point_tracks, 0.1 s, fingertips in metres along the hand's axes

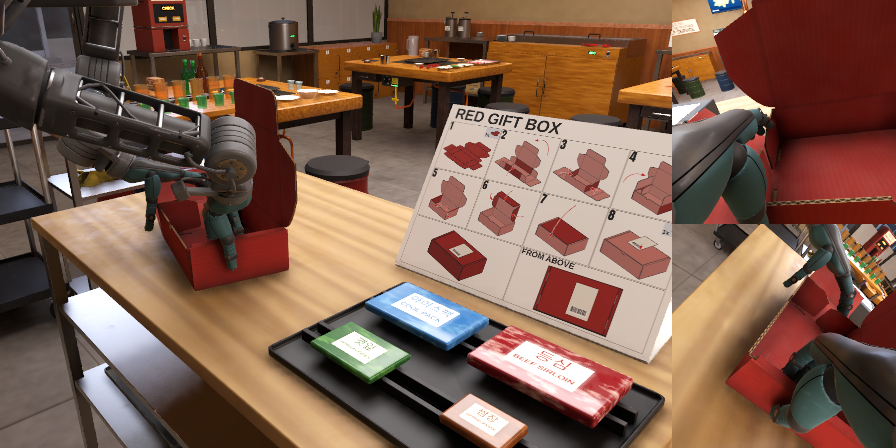R -176 59 942, 16 93 34, -45 -23 86, 16, tips 16 36 124, 24 67 125, 6 67 124, -10 43 54. L -298 -17 1109, 39 91 14, -70 39 -59, 96, tips -20 11 114, 21 -130 107, 4 -130 108, -13 -130 105. Base. Camera 1262, -1 -93 -37
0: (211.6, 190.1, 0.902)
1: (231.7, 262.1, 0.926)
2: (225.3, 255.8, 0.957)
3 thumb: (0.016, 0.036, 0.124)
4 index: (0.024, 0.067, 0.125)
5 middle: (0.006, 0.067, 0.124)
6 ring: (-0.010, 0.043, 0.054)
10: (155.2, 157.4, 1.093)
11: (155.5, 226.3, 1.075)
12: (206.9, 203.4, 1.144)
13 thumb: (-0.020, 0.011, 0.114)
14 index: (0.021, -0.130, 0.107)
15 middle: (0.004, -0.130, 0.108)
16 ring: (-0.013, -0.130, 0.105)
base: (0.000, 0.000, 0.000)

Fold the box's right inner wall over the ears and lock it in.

0: (211.2, 193.7, 0.902)
1: (228.4, 264.7, 0.933)
2: (224.2, 260.3, 0.954)
3 thumb: (0.016, 0.048, 0.120)
4 index: (0.023, 0.063, 0.124)
5 middle: (0.006, 0.062, 0.123)
6 ring: (-0.010, 0.042, 0.058)
10: (156.5, 157.9, 1.096)
11: (156.0, 226.6, 1.077)
12: (207.5, 204.4, 1.147)
14 index: (0.020, -0.126, 0.109)
